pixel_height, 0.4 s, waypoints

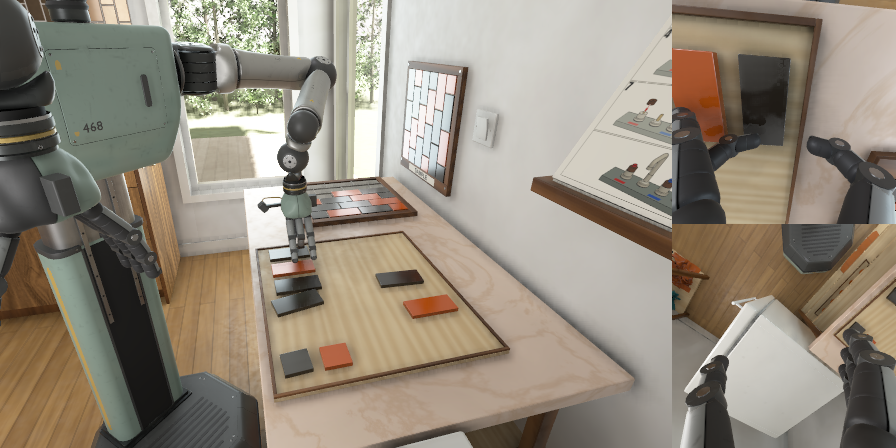R -267 230 315, 0 100 0, 51 0 86, 126, tips 0 -75 145, 23 74 147, 0 74 147, -23 74 147. L -102 489 897, 1 100 1, -24 -1 97, 47, tips 0 33 129, 23 -99 132, 0 -32 131, -23 -103 129. Base. Camera 520, 0 44 90, 100 0 0

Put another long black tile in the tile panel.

R071292290500500500500 L288248025499500500499t500500500i500495495m500500500r500500500 B500500500
